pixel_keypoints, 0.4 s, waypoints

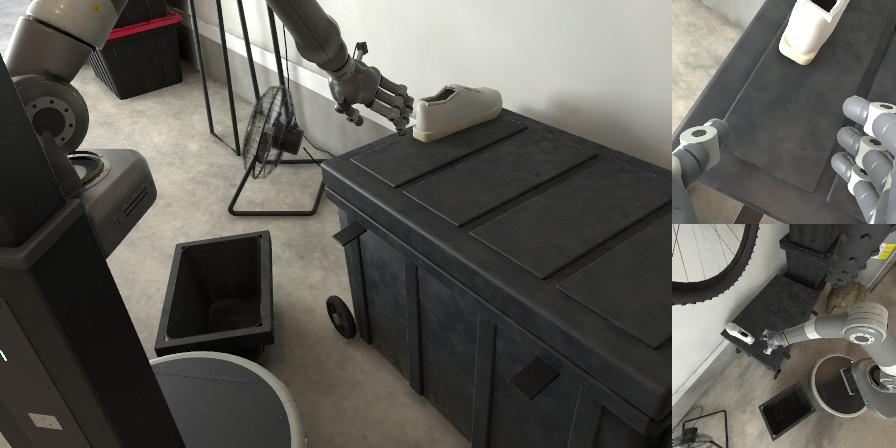R 101 -246 1311, 49 42 76, 82 8 -57, 101, tips 0 -63 176, 30 61 178, 0 62 178, -30 61 178. Camera 1273, -10 -82 -57

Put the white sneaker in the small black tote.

R564234544568269544603293540t500500500i500500500m500500500r500501500
